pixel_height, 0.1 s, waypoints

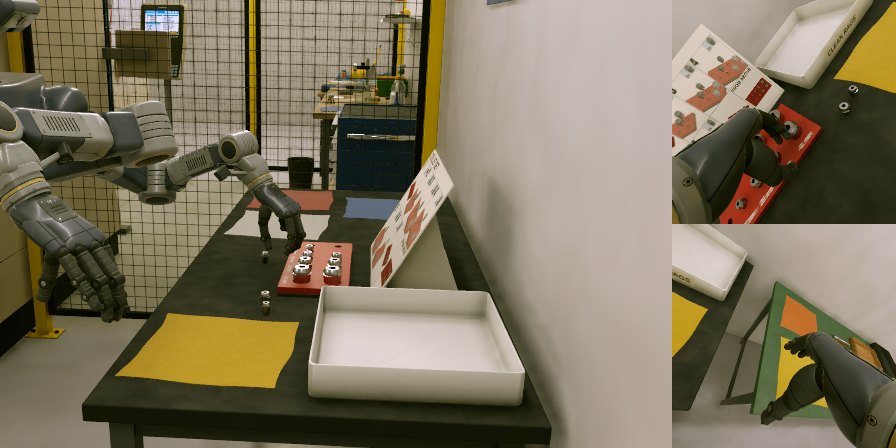R -315 341 828, 0 100 0, 94 0 -34, 96, tips 15 -12 123, 21 106 124, 4 106 125, -13 107 122, -28 104 102. L -113 465 1461, 0 100 0, -89 0 45, 37, tips 15 -21 124, 24 -72 125, 6 -73 125, -10 -40 66, -21 -39 60. Base. Camera 554, 1 27 96, 100 -2 0

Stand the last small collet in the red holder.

R080299213500499500500 L270256089500506501499t500500500i500501500m500500500r500500499l500500500 B500500500
